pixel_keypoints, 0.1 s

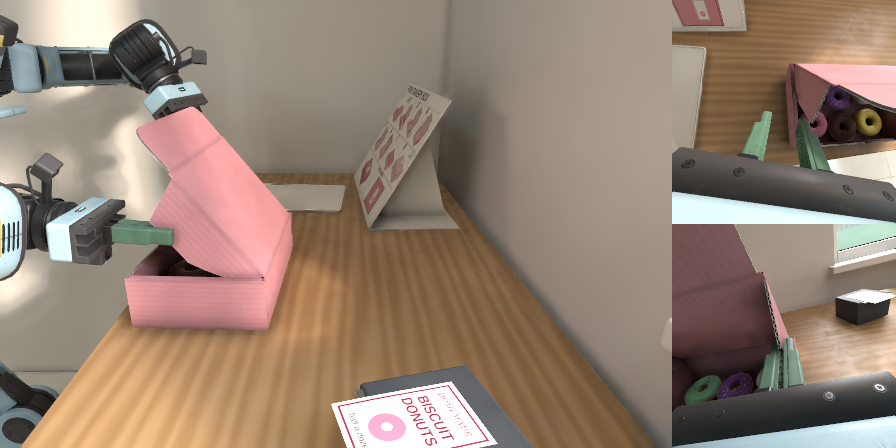R -220 14 627, 100 9 2, -1 34 -94, 2. L -233 -144 896, 58 81 13, -28 34 -90, 31. Base. Camera 368, 0 -94 -35

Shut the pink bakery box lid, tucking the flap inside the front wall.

R237502498332512496328519503 L340275501364365494384358497 B500500500
